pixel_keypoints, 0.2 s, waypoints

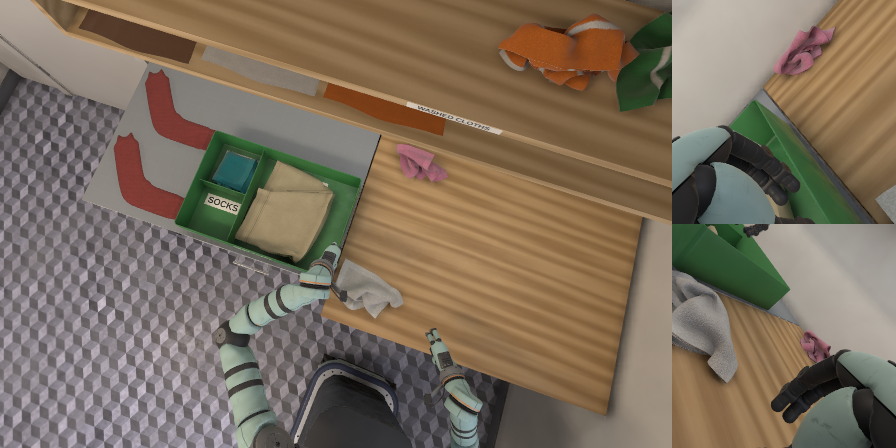R 277 346 1138, -4 -4 100, -19 -98 -5, 32, tips 13 18 104, 17 62 105, 4 63 105. L -8 102 1144, 0 21 98, -33 92 -20, 21, tips 12 -23 105, 18 -57 106, 4 -56 106. Base. Camera 2073, 0 -21 -98

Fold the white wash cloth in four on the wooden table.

R587697511578685511577655508t500498500i500500500m500500500 L496542499494562499500538500t500500500i500500500 B500500500
